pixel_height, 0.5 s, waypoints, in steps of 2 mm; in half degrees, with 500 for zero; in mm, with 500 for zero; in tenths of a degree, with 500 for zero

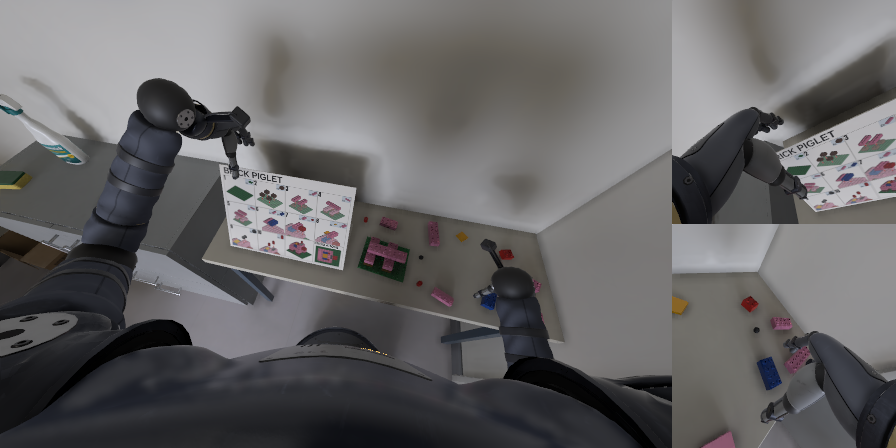R 471 664 172, 0 100 1, 99 0 17, 96, tips 15 -12 123, 24 106 124, 6 106 125, -10 40 66, -21 40 59. L -237 397 440, 0 100 0, -9 0 -100, 96, tips 15 12 123, 21 -106 124, 4 -106 125, -13 -107 122, -28 -104 102. Base. Camera 1508, 0 85 52, 100 0 0

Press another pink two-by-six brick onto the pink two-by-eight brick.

R534311408499548499500t500500500i500500500m500501500r500500500l500500500 L242156555 B500500500
